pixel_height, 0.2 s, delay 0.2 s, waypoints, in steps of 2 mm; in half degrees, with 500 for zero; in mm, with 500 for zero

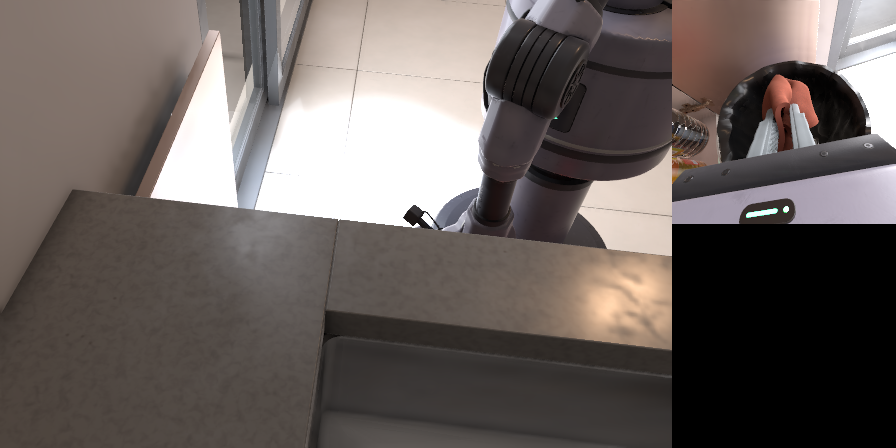R 88 914 704, -71 69 16, 22 -1 98, 18. Camera 1320, 3 74 68, 100 -5 0

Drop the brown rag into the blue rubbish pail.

R360281197499501499492
